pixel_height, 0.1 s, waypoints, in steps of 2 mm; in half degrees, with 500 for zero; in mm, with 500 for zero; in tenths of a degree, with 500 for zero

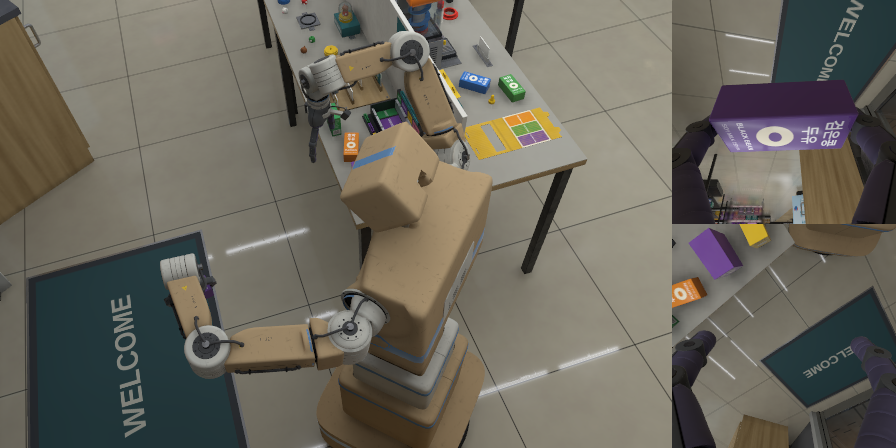R -103 1257 1191, 0 100 0, -37 0 -93, 117, tips 0 -67 146, 0 66 147. L -463 1422 806, -20 92 34, -87 0 -49, 98, tips 0 58 147, 0 -57 148. Base. Camera 2342, -4 81 58, 100 5 0

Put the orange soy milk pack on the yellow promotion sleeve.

R336135494500483500499t500500500i500500500 L191292461500500500486t500491501i500514501 B500500500
